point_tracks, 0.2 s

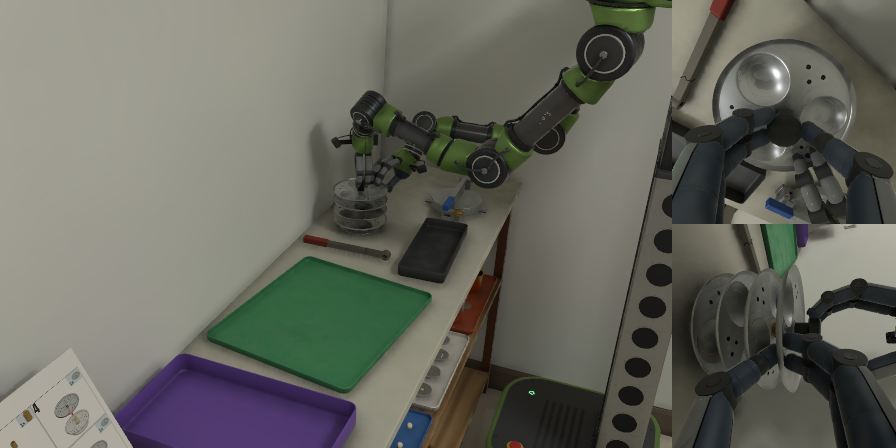R 116 -115 2129, -70 52 -49, -17 -78 -60, 0, tips 0 -9 145, 12 6 146, -12 6 146. L 68 -123 2075, -2 89 45, -15 -45 88, 23, tips 0 23 145, 12 -16 146, -12 -18 146. Base. Camera 964, 2 -89 -45
0: (403.6, 161.8, 2.188)
1: (376.4, 185.2, 2.135)
2: (375.5, 179.4, 2.123)
3: (0.000, -0.009, 0.145)
4: (0.012, 0.006, 0.146)
5: (-0.012, 0.006, 0.146)
10: (361.4, 137.5, 2.021)
11: (358.3, 175.6, 2.094)
12: (361.1, 181.7, 2.056)
13: (0.000, 0.023, 0.145)
14: (0.012, -0.016, 0.146)
15: (-0.012, -0.018, 0.146)
base: (0.000, 0.000, 0.000)

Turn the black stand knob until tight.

0: (403.7, 161.6, 2.187)
1: (376.5, 184.9, 2.134)
2: (375.6, 179.1, 2.122)
3: (0.000, 0.000, 0.141)
4: (0.012, 0.001, 0.144)
5: (-0.012, 0.000, 0.143)
10: (361.7, 139.6, 2.023)
11: (360.4, 178.6, 2.089)
12: (359.7, 182.6, 2.064)
13: (0.000, 0.001, 0.136)
14: (0.012, 0.002, 0.139)
15: (-0.012, 0.001, 0.139)
